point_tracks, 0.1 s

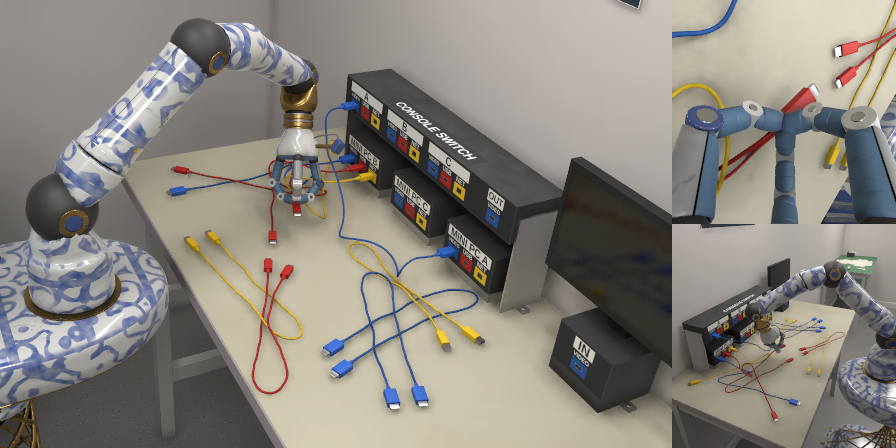R -80 -40 1629, -3 100 5, -83 0 -56, 1, tips 0 -9 132, 5 3 130, -8 6 133. Base. Camera 909, 7 -84 -53
0: (296.7, 142.6, 1.623)
1: (299.5, 203.0, 1.635)
2: (290.7, 202.9, 1.623)
3: (0.000, -0.009, 0.132)
4: (0.005, 0.003, 0.130)
5: (-0.008, 0.006, 0.133)
base: (0.000, 0.000, 0.000)

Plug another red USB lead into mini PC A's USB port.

0: (308.3, 139.3, 1.609)
1: (305.2, 200.3, 1.618)
2: (295.9, 199.2, 1.610)
3: (0.000, -0.002, 0.127)
4: (-0.001, -0.001, 0.125)
5: (0.001, 0.000, 0.125)
